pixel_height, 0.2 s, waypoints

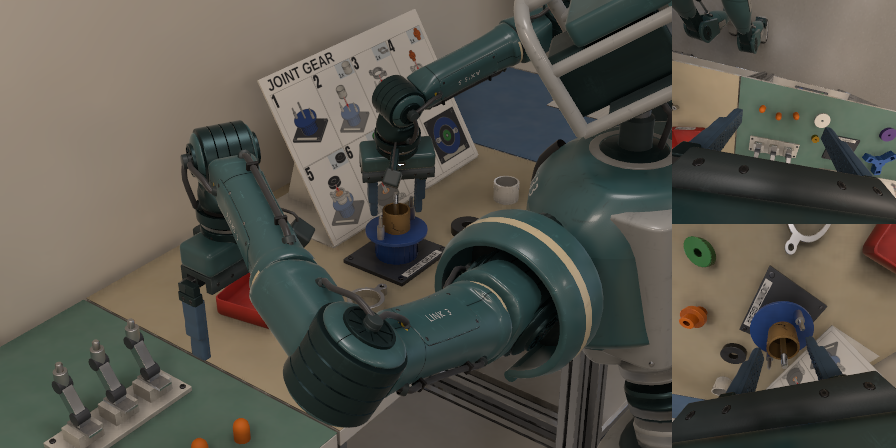R 62 864 1556, -2 97 26, -100 1 -9, 60. L -135 712 1027, 0 100 0, -65 0 -76, 110. Base. Camera 964, -2 50 87, 100 4 0

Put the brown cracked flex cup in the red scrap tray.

R395211088500500500500 L239321252 B500500500
